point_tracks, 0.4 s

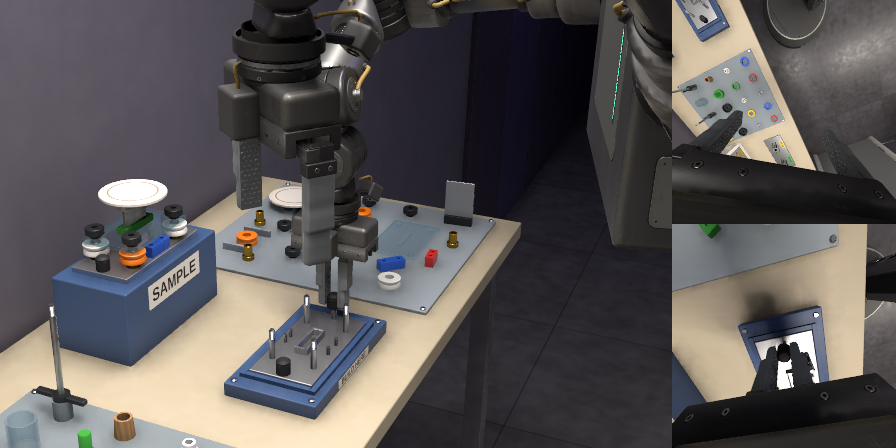R -3 101 1424, -1 91 41, 91 18 -37, 18. L -44 -4 816, -1 91 41, 49 36 -79, 110. Camera 728, 1 -91 -41
0: (333.9, 216.4, 1.376)
1: (320.8, 292.3, 1.431)
2: (345.3, 297.7, 1.417)
10: (278.2, 72.6, 0.767)
11: (318.2, 249.3, 0.765)
12: (246.1, 190.7, 0.868)

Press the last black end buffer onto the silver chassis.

0: (334.6, 220.8, 1.379)
1: (324.3, 297.0, 1.433)
2: (343.1, 301.2, 1.422)
10: (278.2, 72.4, 0.767)
11: (318.1, 249.0, 0.765)
12: (246.1, 190.5, 0.868)
